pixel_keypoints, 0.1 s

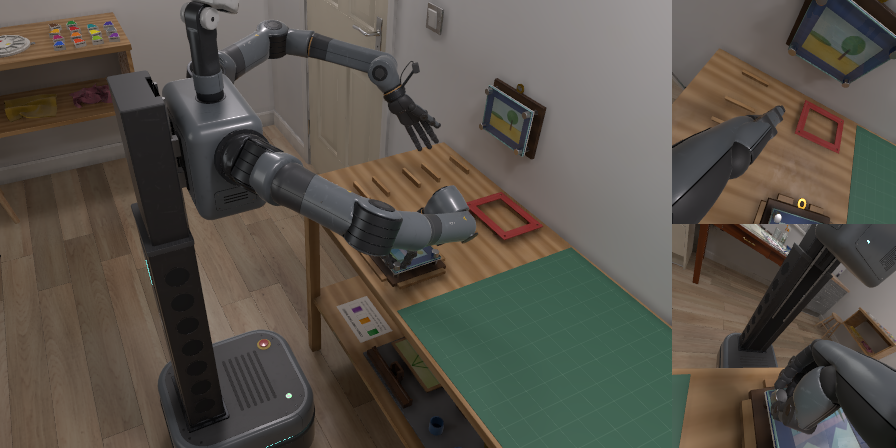R 156 99 1521, 0 79 61, -97 -15 19, 11, tips 16 31 123, 25 61 124, 6 57 124, -14 42 56. L 245 -239 1674, 29 90 -34, -45 -19 -87, 27, tips 58 -103 74, 33 -140 101, 6 -153 101, -22 -144 97. Base. Camera 1867, 0 -79 -61

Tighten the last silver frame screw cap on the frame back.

R565501499568558499553554499t500499500i500501500m500501500r500500500 L572319500584369502588374498t500500500i501497496m500501501r500500500 B500500500
